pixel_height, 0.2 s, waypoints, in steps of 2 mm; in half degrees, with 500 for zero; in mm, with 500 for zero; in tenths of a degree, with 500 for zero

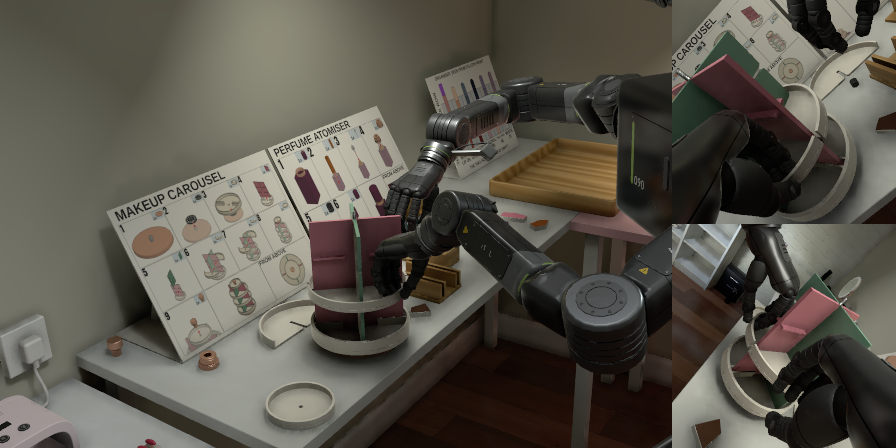R 117 585 1384, -18 96 -21, -56 -27 -78, 18, tips 15 31 124, 21 63 125, 3 63 125, -12 64 121, -27 66 109. L 78 619 1222, -14 98 10, 68 17 -71, 3, tips 15 -38 125, 21 -58 125, 4 -55 125, -13 -55 121, -28 -54 110. Base. Camera 1524, -2 37 93, 100 6 0

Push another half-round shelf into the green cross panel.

R414232470500500500501t500500500i500501500m500500500r500500500l500500500 L400288452500500501513t500509499i500493500m500492500r500491500l500489500 B500500501
